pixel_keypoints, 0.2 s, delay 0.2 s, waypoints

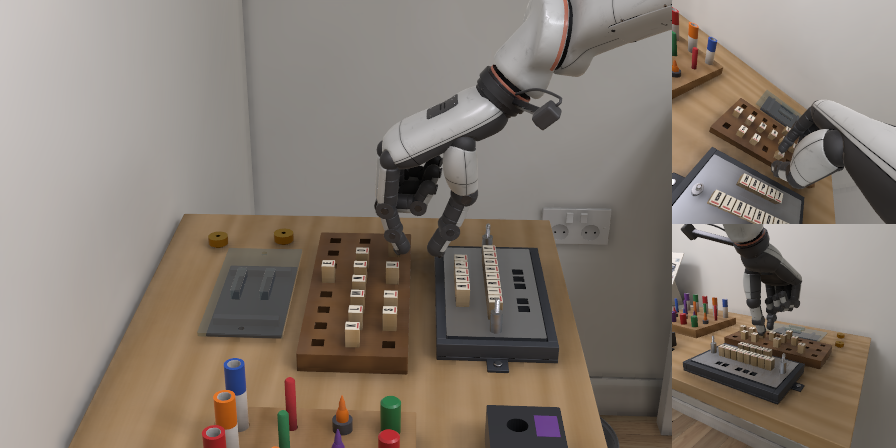R 100 20 1201, -3 89 45, -99 -8 8, 7, tips 21 46 177, 22 87 179, 9 61 105, -14 57 94, -30 56 85. Base. Camera 642, -2 -90 -44

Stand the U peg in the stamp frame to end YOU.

R564413529566546528549544528t499500500i500499500m500500500r500500500l500500499 B499500500
